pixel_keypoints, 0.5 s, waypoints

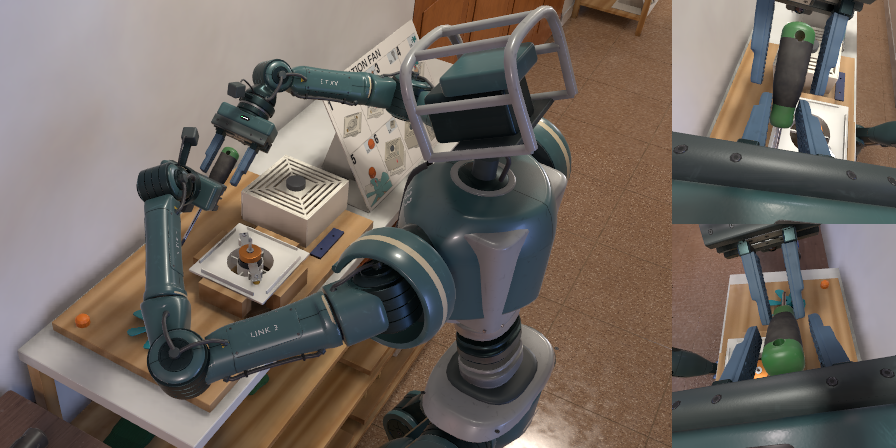R -212 -95 1604, -44 88 -19, -89 -41 19, 52. L -227 -70 1586, 24 -4 97, 88 43 -20, 27. Base. Camera 1220, 6 -77 -63

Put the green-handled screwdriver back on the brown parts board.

R437304511424397513391375516 L339447557368470554350457553 B500500500
